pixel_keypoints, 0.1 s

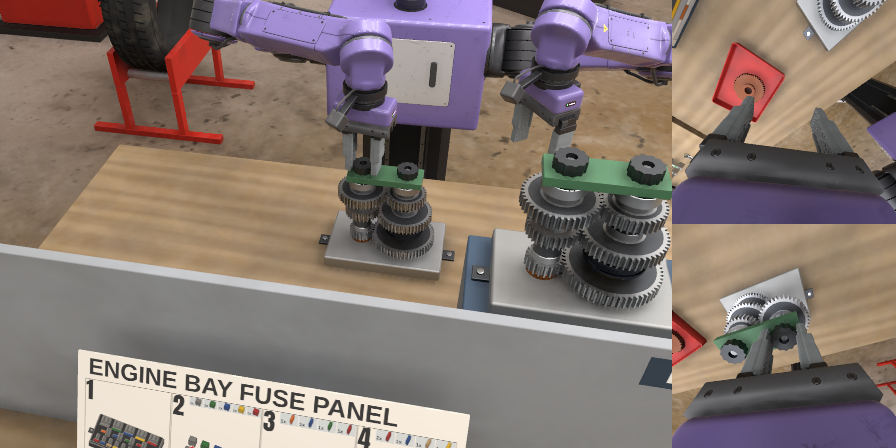R 46 -104 1133, 1 75 66, -94 -22 26, 35. L 325 -124 1081, 1 75 66, -41 -60 69, 80. Base. Camera 1662, -1 -75 -66

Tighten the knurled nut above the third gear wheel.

R528317500529412501523404500 L713288500 B500500500
